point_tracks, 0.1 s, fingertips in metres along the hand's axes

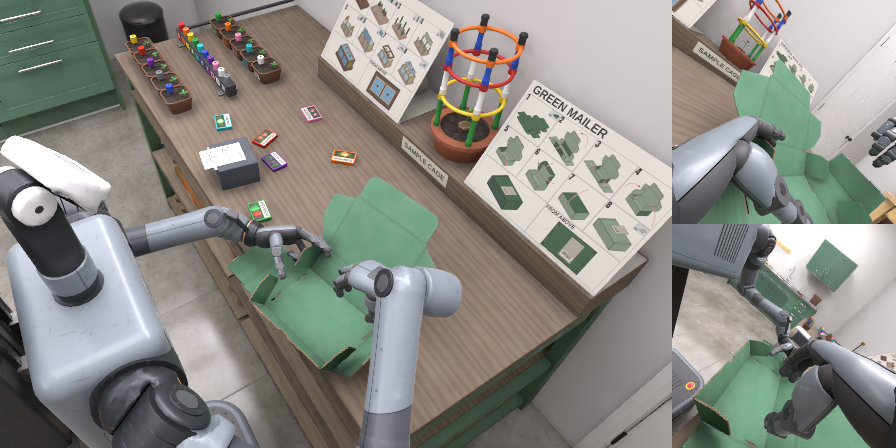R 40 151 975, -15 55 82, -66 -68 34, 55, tips 17 11 123, 27 83 124, 6 83 124, -13 40 67. L -72 88 1172, 54 73 -41, -84 42 -35, 96, tips 17 13 122, 29 -106 123, 6 -107 124, -13 -40 67. Base. Camera 1819, 2 -66 -75
0: (368.6, 272.1, 0.876)
1: (369.2, 316.4, 0.962)
2: (342.8, 287.7, 0.987)
3 thumb: (0.017, 0.011, 0.123)
4 index: (0.027, 0.083, 0.124)
5 middle: (0.006, 0.083, 0.124)
6 ring: (-0.013, 0.040, 0.067)
10: (277.8, 222.9, 1.221)
11: (281.8, 272.8, 1.152)
12: (325.0, 250.1, 1.192)
13 thumb: (0.017, 0.013, 0.122)
14 index: (0.029, -0.106, 0.123)
15 middle: (0.006, -0.107, 0.124)
16 ring: (-0.013, -0.040, 0.067)
base: (0.000, 0.000, 0.000)

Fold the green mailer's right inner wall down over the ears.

0: (341.1, 252.1, 0.903)
1: (348.4, 300.3, 0.982)
2: (323.3, 273.8, 1.014)
10: (277.8, 222.8, 1.221)
11: (281.8, 272.7, 1.152)
12: (325.0, 250.1, 1.192)
13 thumb: (0.017, 0.014, 0.122)
14 index: (0.029, -0.107, 0.123)
